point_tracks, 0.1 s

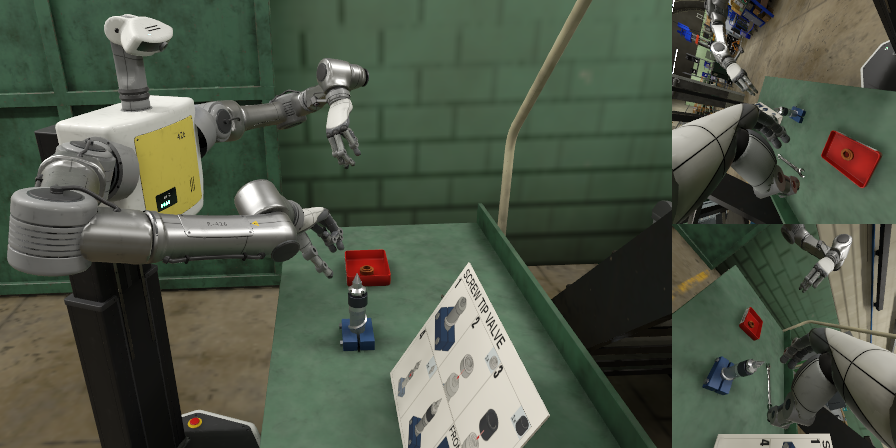R -11 69 1143, 52 75 40, 21 -57 79, 70, tips 12 8 134, 25 94 135, 7 94 135, -11 44 71. L 42 -180 1524, 48 82 32, 31 -50 81, 53, tips 13 -16 134, 26 -85 136, 7 -85 135, -11 -44 71. Base. Camera 784, -2 -92 -40
0: (296.9, 212.0, 1.094)
1: (324.5, 271.6, 1.107)
2: (334.3, 244.0, 1.178)
3: (0.012, 0.008, 0.134)
4: (0.025, 0.094, 0.135)
5: (0.007, 0.094, 0.135)
6: (-0.011, 0.044, 0.071)
10: (329.4, 116.4, 1.485)
11: (354.6, 150.3, 1.554)
12: (346.9, 161.4, 1.494)
13: (0.013, -0.016, 0.134)
14: (0.026, -0.085, 0.136)
15: (0.007, -0.085, 0.135)
16: (-0.011, -0.044, 0.071)
base: (0.000, 0.000, 0.000)

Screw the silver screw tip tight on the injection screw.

done
